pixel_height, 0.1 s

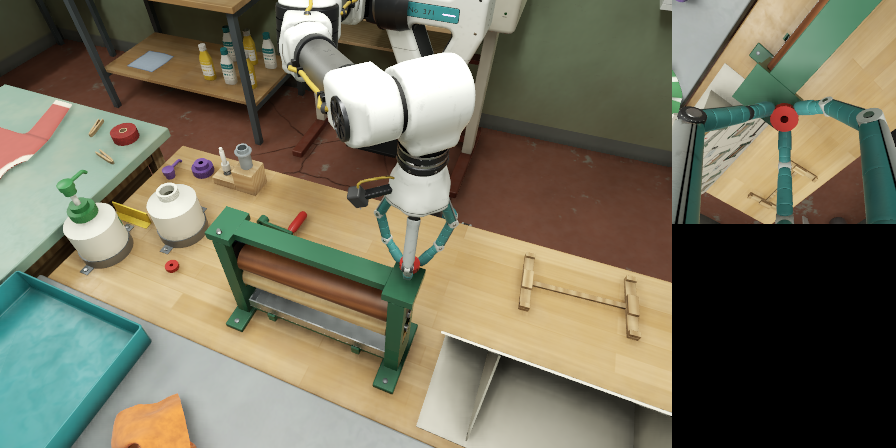R 84 565 417, 0 100 0, 23 0 97, 24, tips 0 -18 199, 16 9 199, -16 10 199. Base. Camera 830, -4 75 66, 100 5 0

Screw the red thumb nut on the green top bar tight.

R409263266500578500485t500516495i482490493m518485492 B500500500
